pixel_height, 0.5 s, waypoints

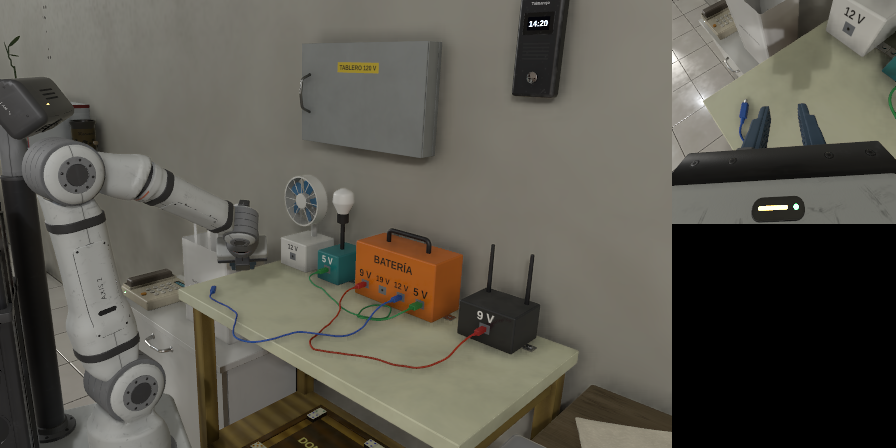R -216 464 1276, -12 65 75, 99 -1 16, 33. Camera 551, 1 27 96, 100 -2 0

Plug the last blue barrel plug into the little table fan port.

R214274057498473500500
